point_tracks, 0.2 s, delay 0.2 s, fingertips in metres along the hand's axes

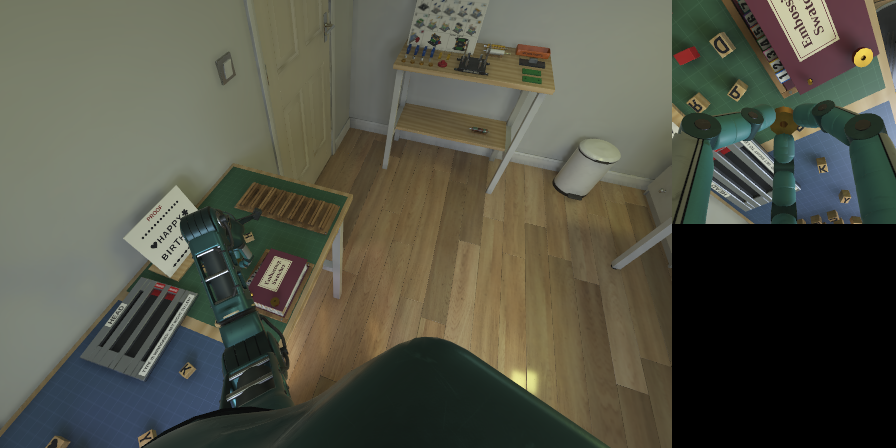R -260 95 803, 0 62 78, 17 77 -61, 18, tips 0 -17 152, 15 9 152, -15 9 152. Base. Head -52 52. Camera 870, 0 -62 -78
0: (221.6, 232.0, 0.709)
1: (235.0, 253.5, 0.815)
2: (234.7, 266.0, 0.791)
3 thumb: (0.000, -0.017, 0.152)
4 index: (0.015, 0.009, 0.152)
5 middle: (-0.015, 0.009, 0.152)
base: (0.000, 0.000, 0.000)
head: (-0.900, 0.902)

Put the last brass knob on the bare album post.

0: (220.6, 231.7, 0.712)
1: (234.2, 255.6, 0.813)
2: (233.9, 263.2, 0.799)
3 thumb: (0.000, -0.005, 0.146)
4 index: (0.001, 0.000, 0.144)
5 middle: (0.000, -0.002, 0.143)
base: (0.002, 0.000, 0.000)
